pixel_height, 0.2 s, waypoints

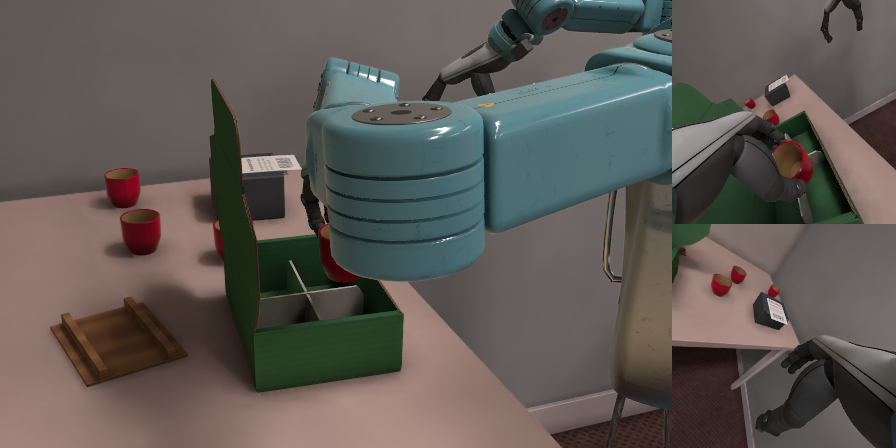R 193 373 1253, 0 100 0, -88 0 47, 75, tips 15 1 124, 21 91 126, 4 92 126. L 8 382 856, 13 99 9, 46 3 -89, 50, tips 15 -14 124, 21 -80 125, 4 -79 125. Base. Camera 525, 0 39 92, 100 0 0

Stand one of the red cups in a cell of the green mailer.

R459127153t500500500i500500500m500500500 L344242137500500500486t501487499i500509499m500506499 B500500500
